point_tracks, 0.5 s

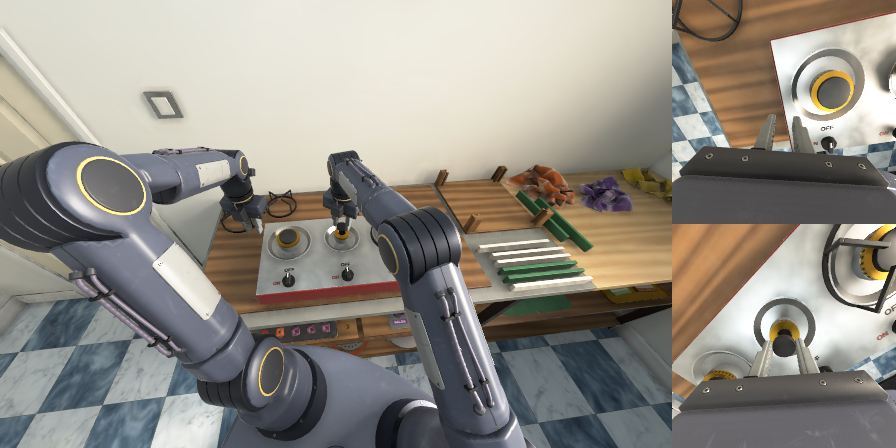R 19 1 730, -1 66 75, 87 37 -32, 32. L -250 13 683, 0 67 74, 99 12 -11, 24. Base. Head 19 48. Camera 1546, 0 -66 -75
0: (341.9, 195.7, 0.640)
1: (333.9, 220.4, 0.739)
2: (348.0, 226.5, 0.722)
10: (240.9, 197.7, 0.594)
11: (259.9, 228.2, 0.681)
12: (246.3, 226.5, 0.685)
base: (0.000, 0.000, 0.000)
head: (0.332, 0.845)

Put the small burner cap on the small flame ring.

0: (342.4, 199.9, 0.655)
1: (338.6, 225.4, 0.748)
2: (344.0, 227.7, 0.742)
10: (240.8, 197.7, 0.594)
11: (259.8, 228.3, 0.681)
12: (246.2, 226.5, 0.685)
head: (0.330, 0.845)
